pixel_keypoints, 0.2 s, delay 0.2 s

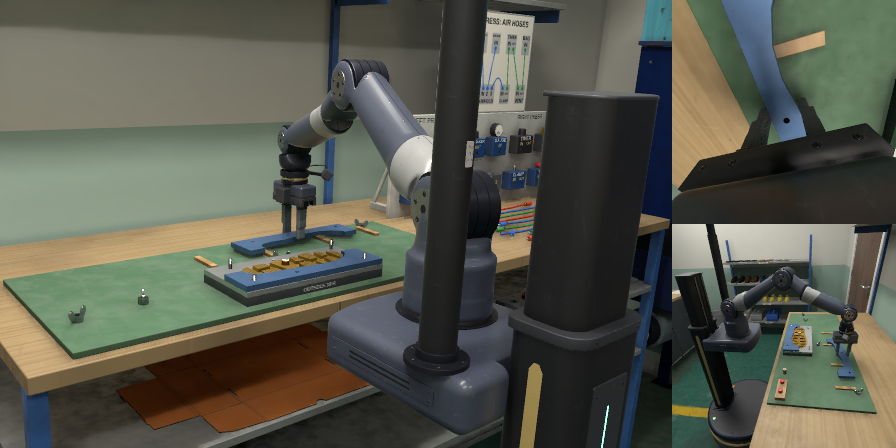R -103 19 1645, -4 97 24, 66 20 -72, 42. Base. Camera 457, 4 -97 -24

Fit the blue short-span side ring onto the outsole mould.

R458428498451498495463504501 B500500500
